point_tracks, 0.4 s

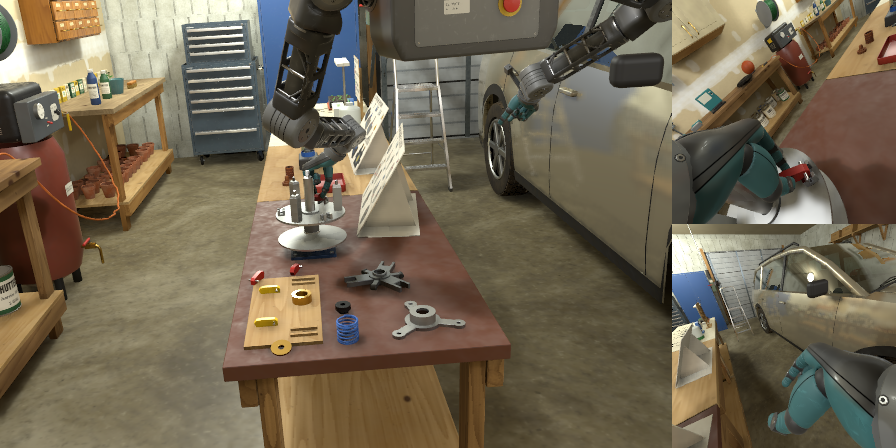R 511 -312 1881, -44 57 70, 69 -29 67, 26, tips 15 18 125, 15 76 126, 6 43 74, -10 41 66. L -51 -89 1842, 0 94 35, 90 15 -41, 1, tips 16 -34 124, 16 -56 126, 7 -45 63, -10 -43 55. Base. Camera 704, -6 -94 -34
0: (531.9, 90.1, 1.798)
1: (501.6, 120.1, 1.866)
2: (509.5, 117.4, 1.897)
3: (0.015, 0.018, 0.125)
4: (0.015, 0.076, 0.126)
5: (0.006, 0.043, 0.074)
6: (-0.010, 0.041, 0.066)
10: (317.1, 152.6, 1.801)
11: (320.7, 193.0, 1.838)
12: (314.3, 192.1, 1.847)
13: (0.016, -0.034, 0.124)
14: (0.016, -0.056, 0.126)
15: (0.007, -0.045, 0.063)
16: (-0.010, -0.043, 0.055)
base: (0.000, 0.000, 0.000)

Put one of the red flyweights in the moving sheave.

0: (531.8, 90.1, 1.798)
1: (501.6, 120.1, 1.866)
2: (509.4, 117.4, 1.897)
5: (0.006, 0.043, 0.073)
10: (317.2, 157.9, 1.804)
11: (320.6, 198.1, 1.842)
12: (314.6, 197.2, 1.850)
13: (0.017, -0.047, 0.120)
14: (0.019, -0.041, 0.120)
